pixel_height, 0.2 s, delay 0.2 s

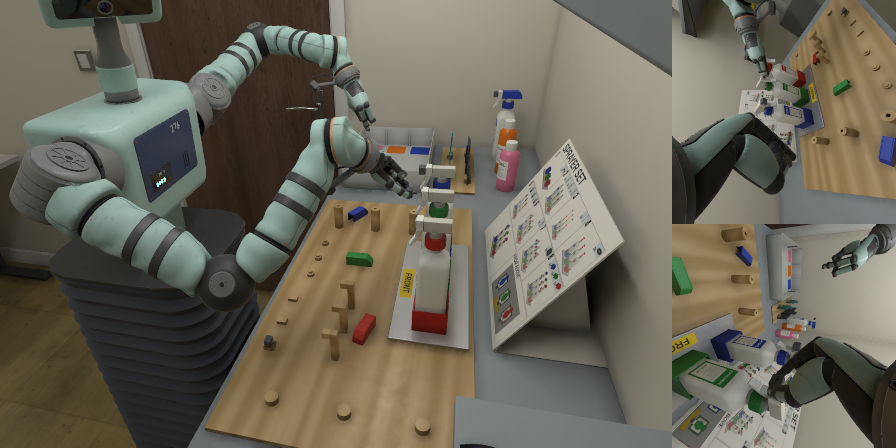R 115 399 765, 69 71 -16, 24 0 97, 5, tips 13 27 104, 13 52 105, 6 38 53. L 60 377 1080, 32 94 12, -36 0 93, 0, tips 18 -37 67, 14 -40 105, 5 -37 62. Base. Camera 647, -3 52 85, 100 5 0

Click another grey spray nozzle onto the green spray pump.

R411189249502499504495t502519493i503481493m500500500 L367126271t500500500i500500500m500500500 B500500500
